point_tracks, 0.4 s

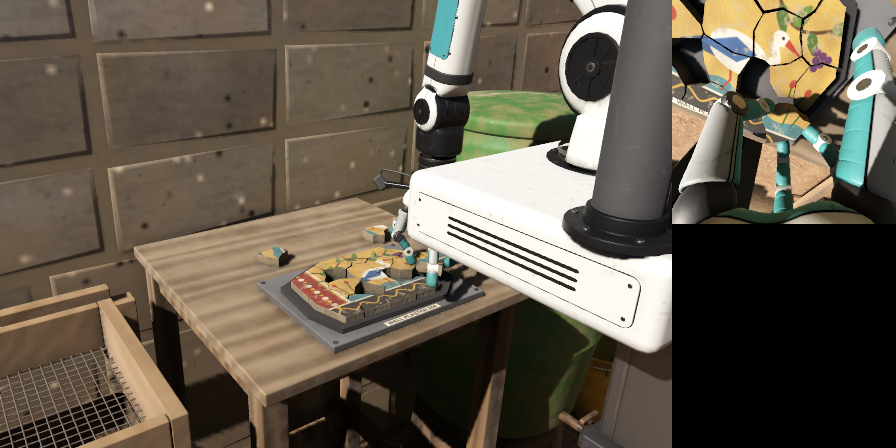R 162 54 1015, -1 93 37, 98 -6 18, 48, tips 0 -32 147, 102 -34 138, 19 26 147, -20 26 146, -102 -33 138. Base. Camera 488, 1 -93 -37
0: (434.3, 188.3, 0.970)
1: (410.1, 255.8, 1.009)
2: (448.0, 253.0, 1.021)
3: (0.000, -0.032, 0.147)
4: (0.102, -0.034, 0.138)
5: (0.019, 0.026, 0.147)
6: (-0.020, 0.026, 0.146)
7: (-0.102, -0.033, 0.138)
base: (0.000, 0.000, 0.000)

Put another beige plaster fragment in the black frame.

0: (433.5, 192.1, 0.972)
1: (413.7, 258.8, 1.013)
2: (443.4, 257.2, 1.020)
3: (0.000, -0.026, 0.145)
4: (0.103, -0.034, 0.137)
5: (0.017, 0.022, 0.146)
6: (-0.018, 0.023, 0.145)
